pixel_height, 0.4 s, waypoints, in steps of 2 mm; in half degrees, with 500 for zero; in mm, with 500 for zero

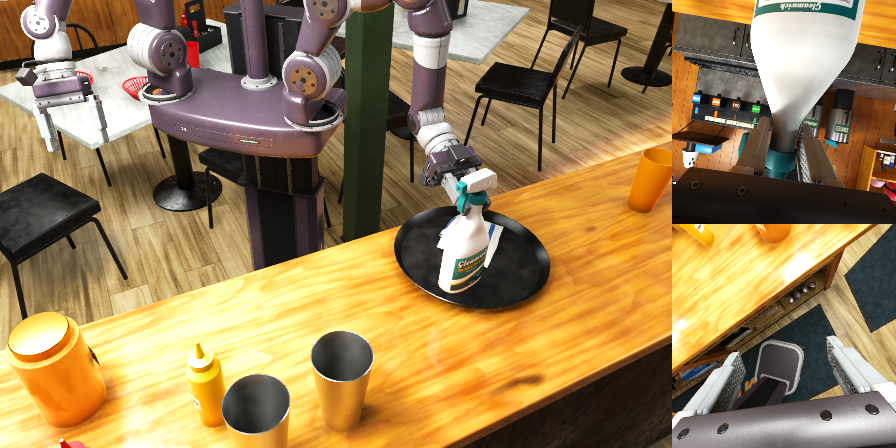R -520 539 943, 15 92 -37, -99 14 -5, 94. L 263 597 807, 33 34 -88, 94 0 35, 33. Camera 1802, 0 62 78, 100 0 0

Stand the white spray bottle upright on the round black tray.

R077140632500500500500 L516193603499498499467
